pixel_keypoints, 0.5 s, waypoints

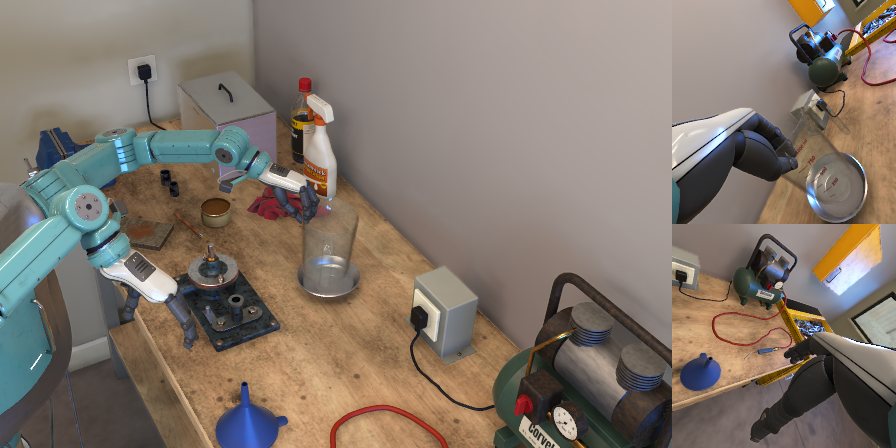R -275 157 1292, -2 80 60, 91 27 -33, 96, tips 15 -12 123, 21 106 124, 4 106 125. L -70 -15 1820, 34 81 49, -90 13 40, 0, tips 16 -39 124, 23 -52 125, 6 -53 125. Camera 1269, 2 -80 -60

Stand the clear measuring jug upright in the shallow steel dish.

R315560500 L445436515464503513472501513t504477490i497515492m499511494
